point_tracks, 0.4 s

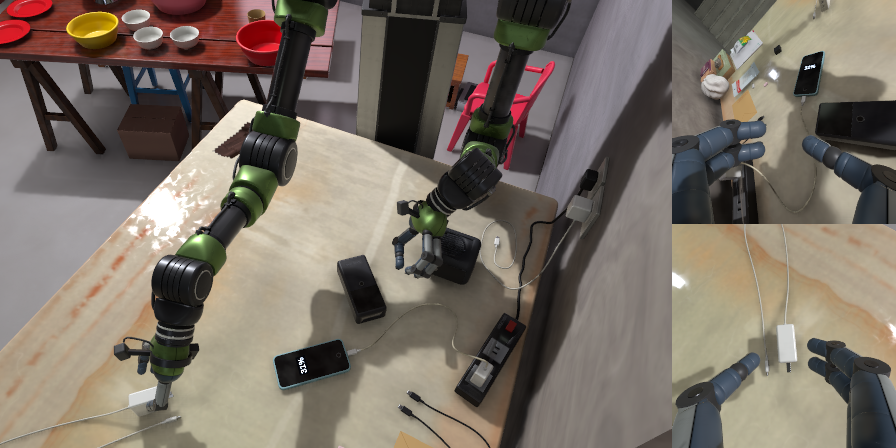R -334 290 876, -48 66 58, -31 -75 59, 52, tips 0 -35 145, 12 33 146, -12 34 147. L 137 97 969, -42 91 1, -40 -19 90, 35, tips 0 26 129, 12 -25 131, -12 -25 130. Base. Camera 1752, 1 -62 -78
0: (168.7, 350.6, 0.806)
1: (151.4, 403.4, 0.855)
2: (148.2, 366.0, 0.897)
3: (0.000, -0.035, 0.145)
4: (0.012, 0.033, 0.146)
5: (-0.012, 0.034, 0.147)
10: (428.8, 216.9, 0.968)
11: (396.6, 267.9, 0.993)
12: (411.0, 275.6, 0.945)
13: (0.000, 0.026, 0.129)
14: (0.012, -0.025, 0.131)
15: (-0.012, -0.025, 0.130)
base: (0.000, 0.000, 0.000)

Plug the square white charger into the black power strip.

0: (167.7, 365.0, 0.850)
1: (151.4, 414.5, 0.898)
2: (148.3, 378.1, 0.941)
4: (0.012, 0.033, 0.147)
10: (428.8, 217.0, 0.968)
11: (396.5, 267.9, 0.994)
12: (411.0, 275.7, 0.944)
14: (0.012, -0.026, 0.131)
15: (-0.012, -0.026, 0.130)
base: (0.000, 0.000, 0.001)
